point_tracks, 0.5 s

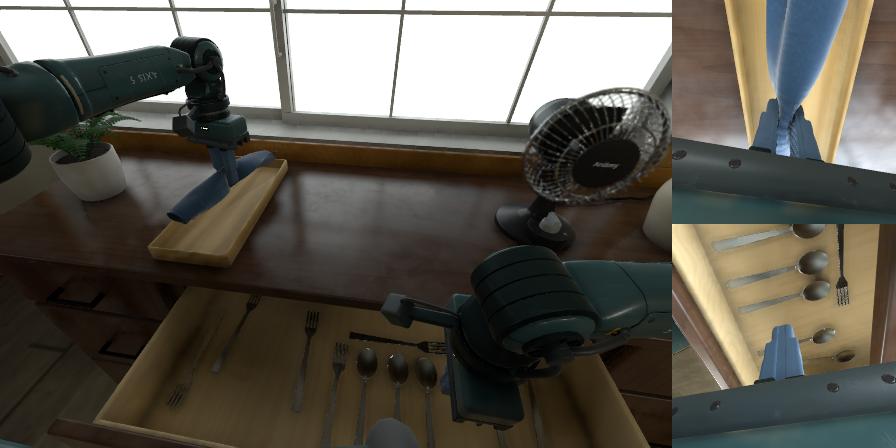R 141 197 361, 2 69 72, 16 -72 68, 0. L -220 -98 596, 0 78 62, -92 -23 30, 13. Base. Camera 541, 0 -78 -63
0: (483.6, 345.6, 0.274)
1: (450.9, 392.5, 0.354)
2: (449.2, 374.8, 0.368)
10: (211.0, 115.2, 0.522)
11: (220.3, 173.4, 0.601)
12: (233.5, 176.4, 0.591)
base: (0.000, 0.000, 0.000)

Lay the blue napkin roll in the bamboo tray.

10: (189.2, 109.8, 0.547)
11: (201.1, 167.2, 0.623)
12: (213.0, 168.1, 0.620)
